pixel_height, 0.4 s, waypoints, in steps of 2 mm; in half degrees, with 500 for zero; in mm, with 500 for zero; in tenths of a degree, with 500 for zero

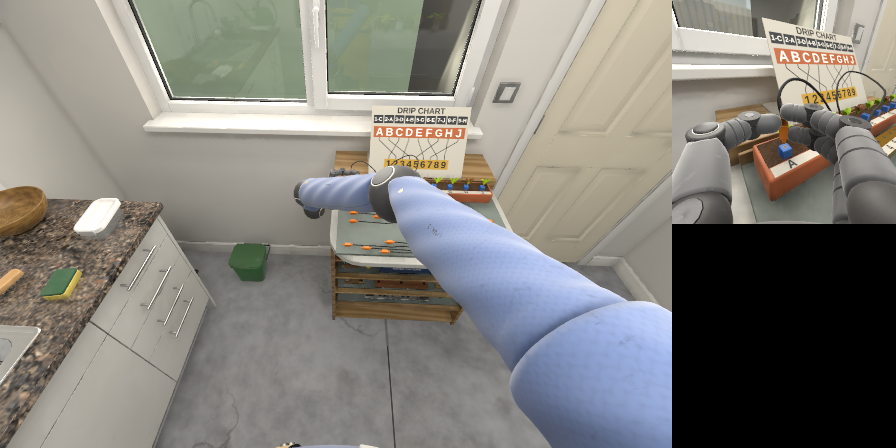R 67 729 970, 56 3 83, 83 3 -56, 2, tips 0 -15 159, 15 5 160, -15 15 161. Base. Camera 1712, 0 73 68, 100 0 0

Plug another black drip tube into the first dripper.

R354173485500498499498t500510495i500493496m500492496 B500500500
